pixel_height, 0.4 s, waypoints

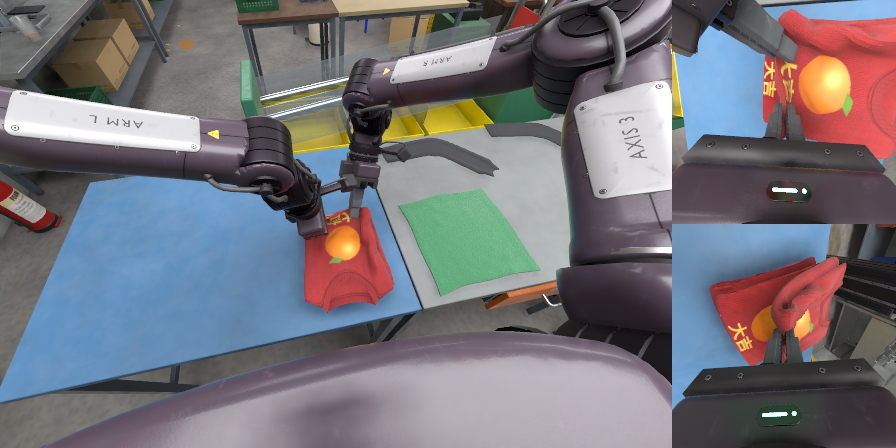R 41 480 354, -15 82 -55, 18 -53 -83, 6. L -32 480 329, 19 93 33, 20 29 -94, 6. Base. Camera 613, 0 83 56, 100 0 0

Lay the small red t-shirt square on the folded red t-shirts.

R350209119500500500499 L320217119494500498499 B500500500
